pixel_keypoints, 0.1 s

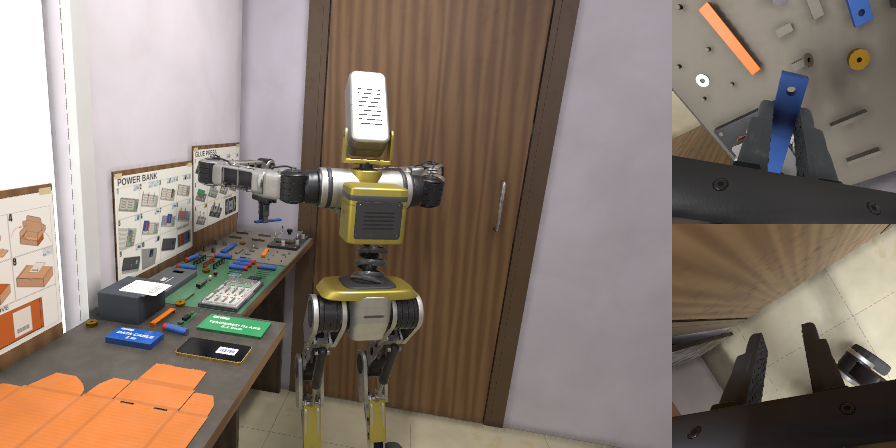R 120 0 1765, 13 83 53, 87 16 -47, 31. L -286 -19 1725, -7 97 22, -63 -22 74, 19. Base. Camera 515, 7 -97 -23

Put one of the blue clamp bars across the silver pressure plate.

R526460500 L428447500426491498429493503 B500500500
